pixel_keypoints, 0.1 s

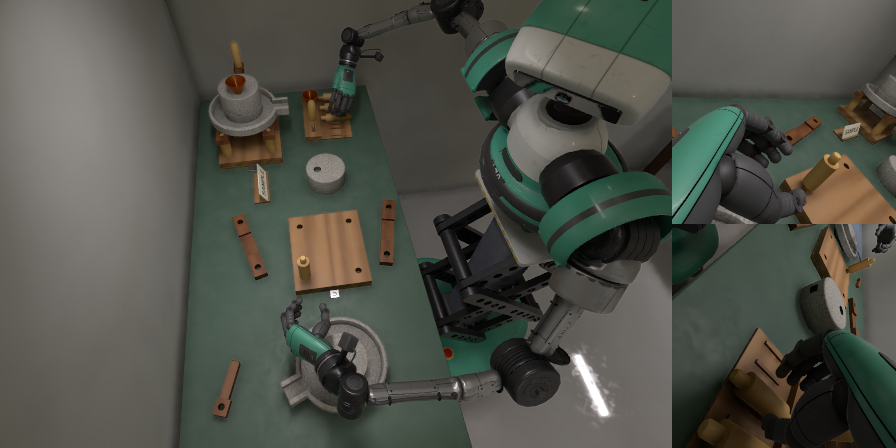R 13 -395 1375, -34 56 76, 11 82 -56, 39, tips 15 20 124, 21 74 125, 4 74 125, -12 75 122, -28 77 109. L -55 179 870, 9 -49 86, 99 12 -4, 36, tips 15 -21 125, 21 -72 125, 4 -72 125, -12 -73 122, -28 -75 110. Base. Camera 976, 0 -56 -83

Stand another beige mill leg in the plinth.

R516288506502321508504341504t500500500i500501500m500500500r500500500l501500500 L464685500485624500462619500t500500500i500500500m500500500r500500500l500499500 B500500500
